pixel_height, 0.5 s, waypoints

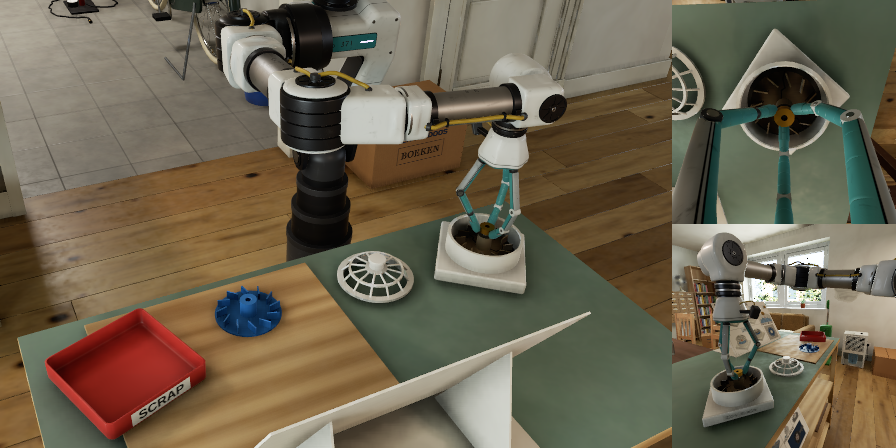R 324 745 1068, 0 100 0, 100 0 -5, 21, tips 0 -17 198, 15 8 199, -15 9 199. Camera 826, 3 58 82, 100 -6 0

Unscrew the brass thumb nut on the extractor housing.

R486226082500514499507t500496500i502502500m496502500
